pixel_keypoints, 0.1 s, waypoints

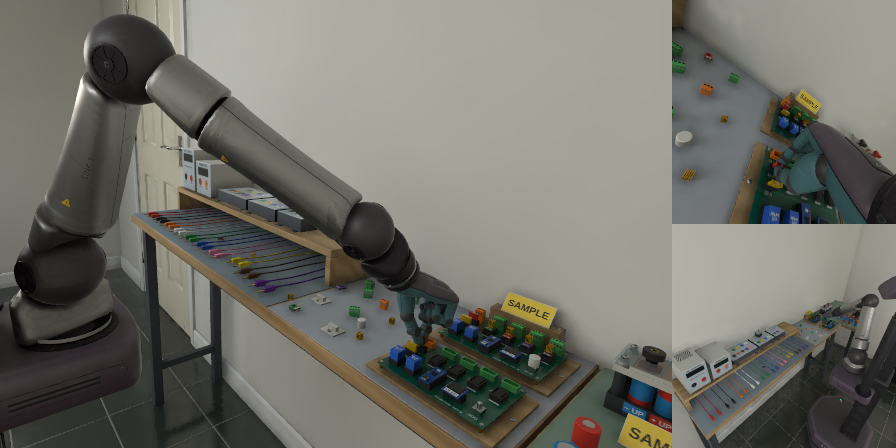R 141 183 667, 6 96 27, 85 -19 48, 0, tips 16 39 124, 17 52 125, 6 45 62, -10 43 56, -22 42 50. Base. Camera 375, 6 -97 -24

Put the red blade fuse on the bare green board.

R586567498580672498589666498t504519492i504480491m500500501r500500500l500500500 B500500500
